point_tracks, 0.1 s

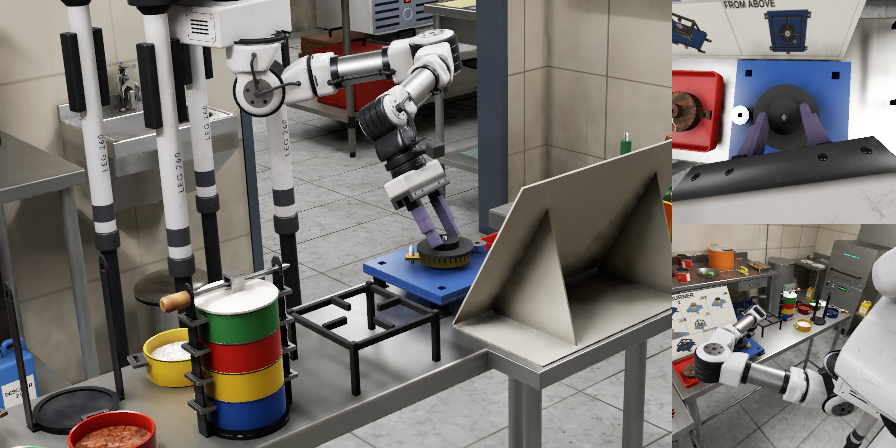R 181 19 1889, 46 89 -3, -61 29 -74, 44. Camera 760, -5 -94 -34
0: (409.7, 171.1, 1.893)
1: (452.6, 228.6, 1.913)
2: (432.2, 239.9, 1.866)

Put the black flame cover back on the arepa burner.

0: (409.9, 172.5, 1.894)
1: (451.1, 230.9, 1.910)
2: (433.9, 240.5, 1.870)
